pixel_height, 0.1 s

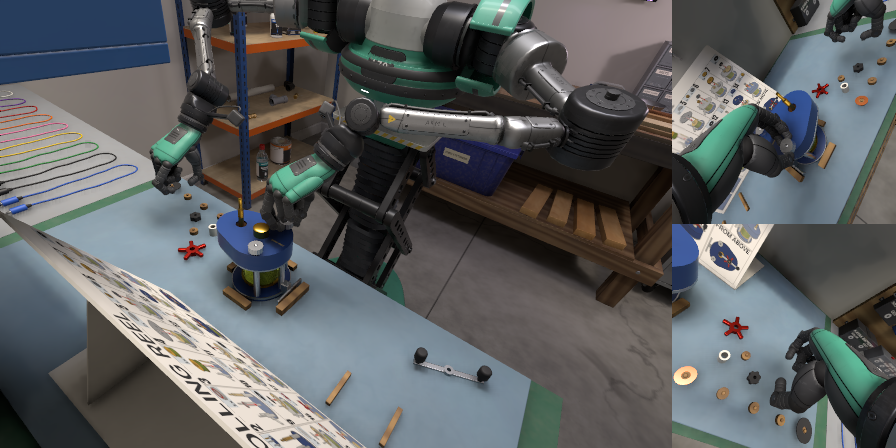R -285 432 634, -1 100 0, -57 -1 -82, 19, tips 17 24 106, 17 71 107, 7 43 74, -10 40 66, -21 39 59. L -41 375 488, -2 100 0, 92 2 39, 16, tips 14 -32 124, 23 -63 125, 6 -61 125, -10 -40 58, -21 -40 53. Base. Camera 525, 8 60 79, 99 -12 0

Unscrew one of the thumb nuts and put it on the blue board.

R181189093500500500499t500501501i500500500m500500500r500500500l500500500 L285219151499445500485t503490497i499505499m500505498r500499499l500500499 B500500500
